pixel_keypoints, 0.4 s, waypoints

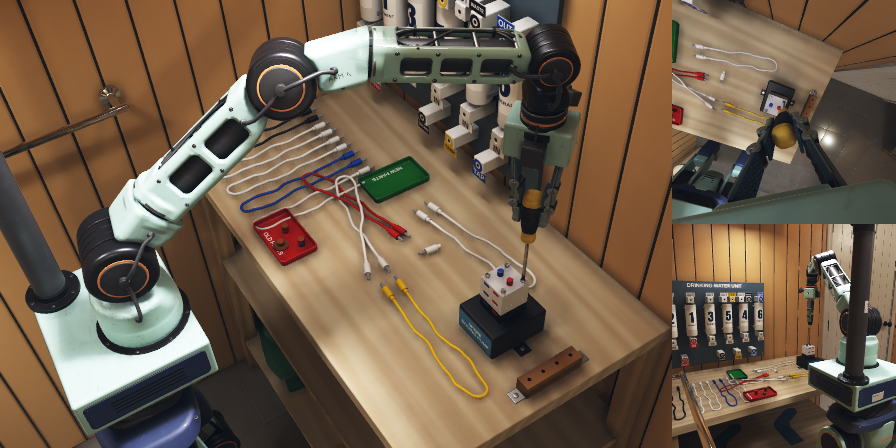R 305 -22 1236, 9 70 71, 91 24 -34, 28. Base. Camera 2037, -9 -71 -70

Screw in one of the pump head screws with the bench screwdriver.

R700391502688473499698483504
